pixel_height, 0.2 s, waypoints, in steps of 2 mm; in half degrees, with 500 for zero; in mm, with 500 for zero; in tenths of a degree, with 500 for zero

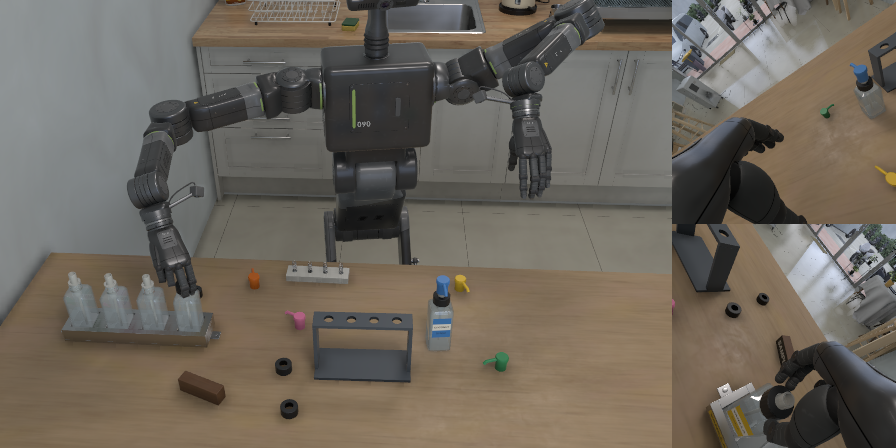R -362 986 1183, 0 100 1, 47 1 -88, 41, tips 15 19 125, 24 75 126, 6 75 126, -10 41 65, -22 40 58. L 396 827 1339, 0 100 0, -8 0 100, 96, tips 15 12 123, 21 -106 124, 4 -106 125, -13 -107 122, -28 -104 102. Base. Camera 2014, -1 57 82, 100 2 0

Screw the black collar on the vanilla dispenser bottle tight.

R183283514499423499501t500500500i500500500m500500500r500500501l501499502 L518179593500500500500 B500500500
